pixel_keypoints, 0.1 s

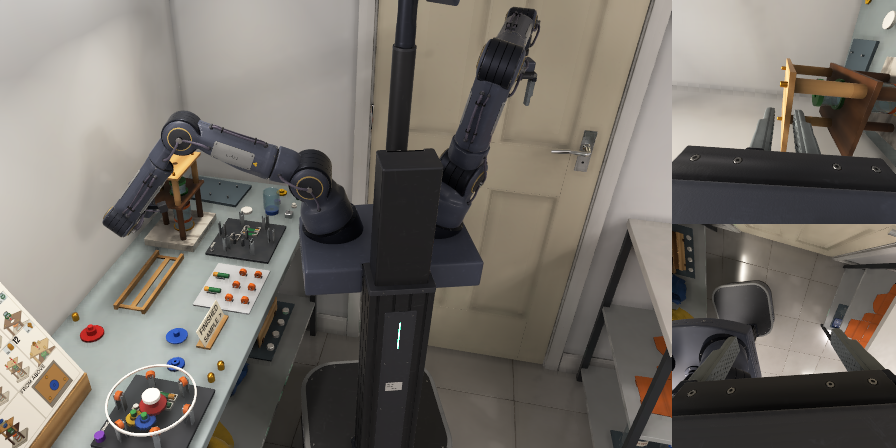R 483 -348 1708, -2 83 56, 99 -5 10, 110. L -528 -128 1787, 21 -54 81, -1 83 56, 22. Base. Camera 1165, 2 -83 -56

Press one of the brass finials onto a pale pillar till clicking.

R675254500 L301442485325426487323407489 B500500500
